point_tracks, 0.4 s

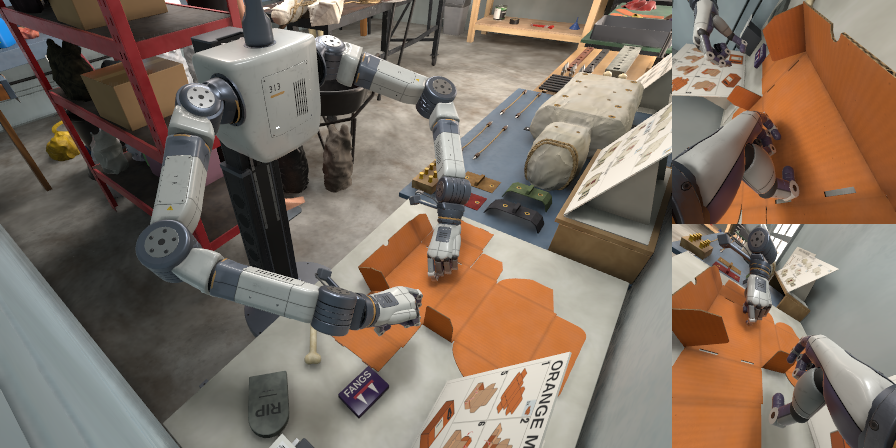R 141 205 811, 33 62 71, 83 -55 10, 33, tips 15 14 109, 15 80 110, 7 44 74, -10 40 66, -22 39 60. L 284 131 1020, 23 81 53, 50 -57 65, 28, tips 16 -17 107, 16 -77 107, 6 -44 74, -10 -40 66, -21 -39 59. Base. Camera 1555, -5 -76 -65
0: (387.1, 290.4, 0.727)
1: (390.2, 325.3, 0.809)
2: (410.3, 311.1, 0.814)
3: (0.015, 0.014, 0.109)
4: (0.015, 0.080, 0.110)
5: (0.007, 0.044, 0.074)
6: (-0.010, 0.040, 0.066)
7: (-0.022, 0.039, 0.060)
10: (435.8, 235.9, 0.956)
11: (442.4, 265.5, 1.036)
12: (436.8, 277.0, 1.005)
13: (0.016, -0.017, 0.107)
14: (0.016, -0.077, 0.107)
15: (0.006, -0.044, 0.074)
16: (-0.010, -0.040, 0.066)
17: (-0.021, -0.039, 0.059)
base: (0.000, 0.000, 0.000)

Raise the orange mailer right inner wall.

0: (346.3, 310.4, 0.738)
1: (352.6, 341.7, 0.822)
2: (370.7, 325.1, 0.832)
3: (0.016, 0.013, 0.109)
5: (0.007, 0.044, 0.073)
10: (435.0, 241.8, 0.971)
11: (442.0, 268.4, 1.056)
12: (435.1, 283.0, 1.018)
13: (0.018, -0.013, 0.108)
14: (0.014, -0.090, 0.112)
16: (-0.010, -0.040, 0.065)
17: (-0.022, -0.040, 0.059)
